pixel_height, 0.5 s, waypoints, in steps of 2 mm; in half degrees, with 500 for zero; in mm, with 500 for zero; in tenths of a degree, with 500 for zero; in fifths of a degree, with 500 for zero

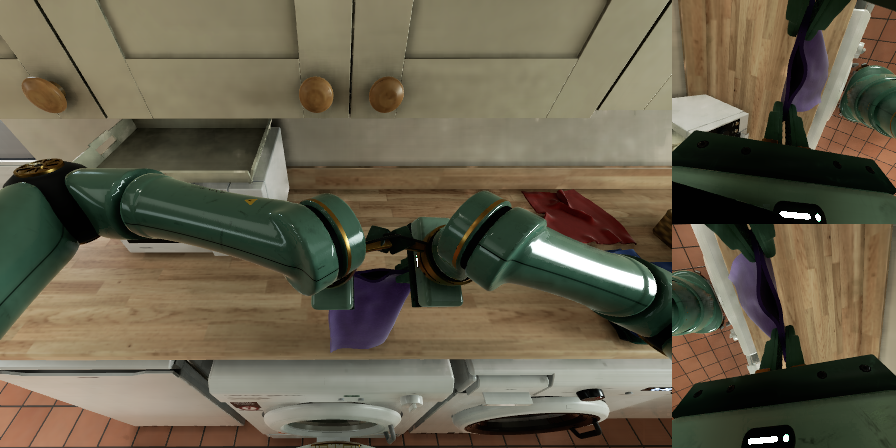R 110 383 260, -16 89 43, -1 -43 90, 7. L 12 377 254, 15 89 44, 0 44 -90, 6. Base. Head 0 46. Camera 1584, 0 72 70, 100 0 0

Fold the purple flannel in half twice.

R402273600500500500501 L342274604500500500501 B500500500
